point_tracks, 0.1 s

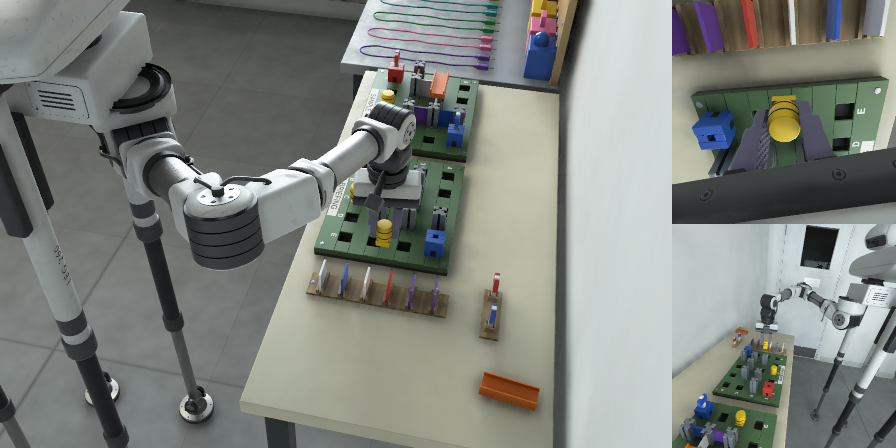R 86 10 1302, 0 73 68, -100 -6 6, 28. Base. Camera 1807, 0 -73 -69
0: (386.5, 176.3, 1.220)
1: (396.9, 229.5, 1.300)
2: (369.8, 227.9, 1.303)
base: (0.000, 0.000, 0.000)

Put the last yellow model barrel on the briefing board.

0: (377.5, 171.7, 1.255)
1: (380.6, 223.3, 1.337)
2: (369.5, 222.9, 1.337)
